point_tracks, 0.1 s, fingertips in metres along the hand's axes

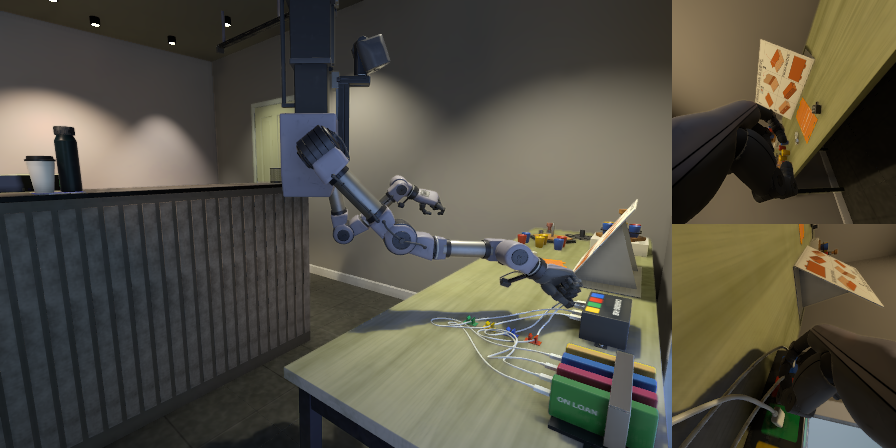R 659 231 940, 48 78 -41, 76 -14 64, 0, tips 15 42 106, 21 49 108, 5 45 63, -12 43 56, -28 40 51. L 449 -45 1540, 49 64 60, -82 9 57, 15, tips 15 -26 108, 23 -67 109, 5 -44 74, -11 -40 66, -27 -38 60. Base. Camera 1239, 0 -99 -16
0: (542.0, 270.4, 0.989)
1: (572.6, 307.6, 0.933)
2: (574.9, 305.5, 0.946)
3 thumb: (0.015, 0.042, 0.106)
4 index: (0.021, 0.049, 0.108)
5 middle: (0.005, 0.045, 0.063)
6 ring: (-0.012, 0.043, 0.056)
7 little: (-0.028, 0.040, 0.051)
10: (425.7, 194.9, 1.468)
11: (430.6, 213.5, 1.550)
12: (438.2, 212.8, 1.530)
13 thumb: (0.015, -0.026, 0.108)
14 index: (0.023, -0.067, 0.109)
15 middle: (0.005, -0.044, 0.074)
16 ring: (-0.011, -0.040, 0.066)
17 little: (-0.027, -0.038, 0.060)
base: (0.000, 0.000, 0.000)

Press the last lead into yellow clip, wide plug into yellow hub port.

0: (545.3, 269.9, 0.983)
1: (576.9, 307.1, 0.927)
2: (579.1, 304.9, 0.939)
3 thumb: (0.019, 0.060, 0.096)
4 index: (0.020, 0.032, 0.095)
6 ring: (-0.012, 0.044, 0.056)
7 little: (-0.027, 0.040, 0.051)
10: (426.5, 194.8, 1.466)
11: (431.4, 213.4, 1.548)
12: (439.0, 212.6, 1.528)
